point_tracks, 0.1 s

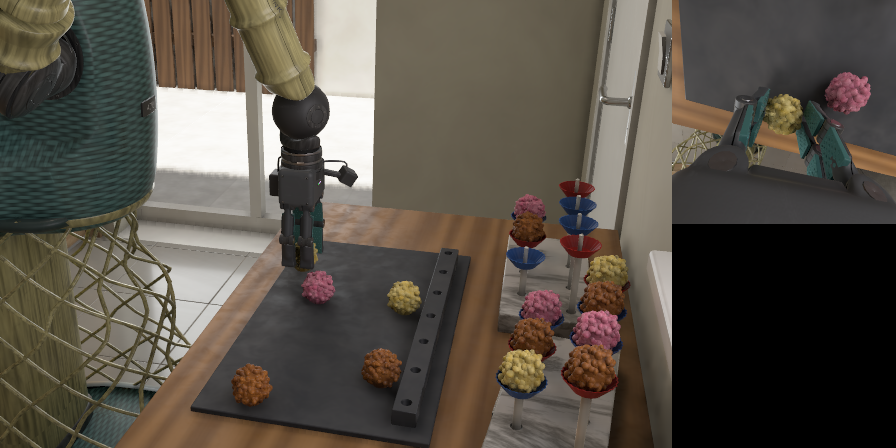R -53 41 1326, 0 91 41, -23 39 -89, 48. Base. Camera 627, 0 -92 -40
0: (300.9, 178.5, 1.277)
1: (307.3, 239.6, 1.356)
2: (296.1, 257.3, 1.296)
base: (0.000, 0.000, 0.000)

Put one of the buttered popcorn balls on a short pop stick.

0: (314.1, 160.2, 1.259)
1: (319.8, 223.3, 1.337)
2: (309.2, 240.0, 1.278)
